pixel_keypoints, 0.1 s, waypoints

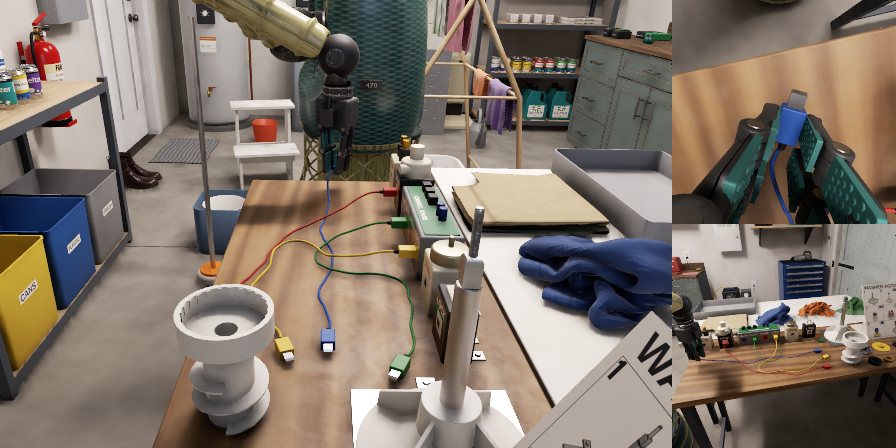R 0 -135 1180, -2 91 42, 88 21 -42, 18. Base. Camera 1242, 2 -91 -42

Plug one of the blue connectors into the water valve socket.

R504328499499407497506409502 B500500501
